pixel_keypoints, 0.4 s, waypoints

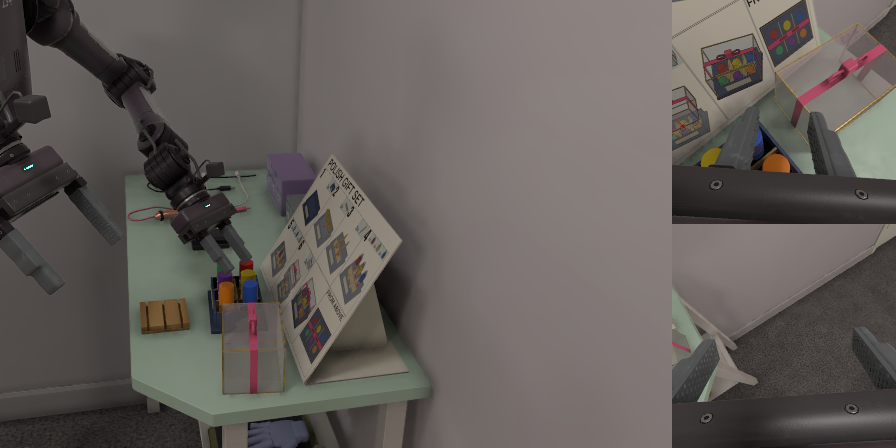R -278 34 779, 62 77 17, -24 39 -89, 110. L -179 65 1262, 60 80 -6, -53 33 -78, 40. Base. Camera 741, 6 -91 -42

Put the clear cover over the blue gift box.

R173418500279510500213586500 L383482495391577478422565467
